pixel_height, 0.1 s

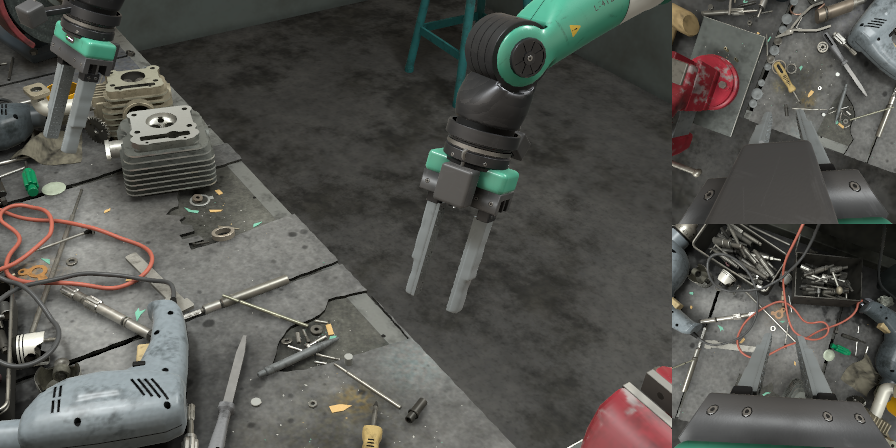R -344 543 907, -33 91 -26, -68 -3 73, 35. L 107 546 619, -22 92 -33, -83 0 56, 35. Base. Camera 721, 1 60 80, 100 -1 0

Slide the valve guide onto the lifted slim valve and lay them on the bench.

R057132177498511498500 L435290176500499500500 B500500500
